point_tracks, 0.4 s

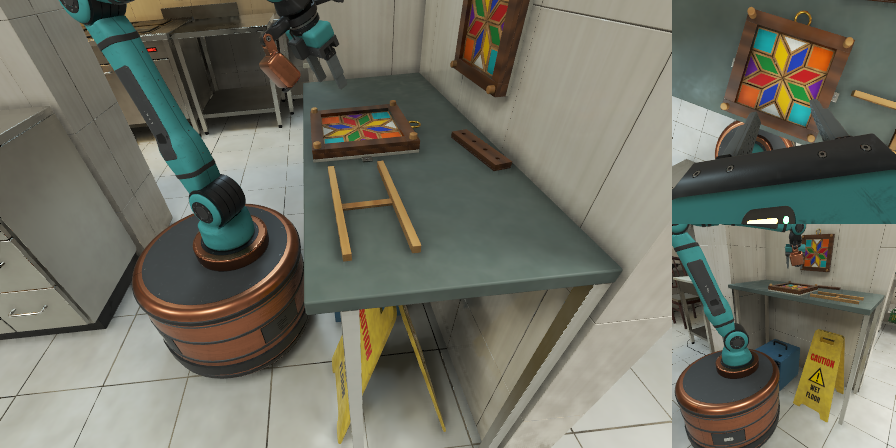R -12 -327 739, 40 53 75, 59 48 -65, 70. Camera 1232, -6 -77 -63
0: (304.6, 24.9, 0.649)
1: (318.4, 73.6, 0.769)
2: (341.6, 81.3, 0.710)

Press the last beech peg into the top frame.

done
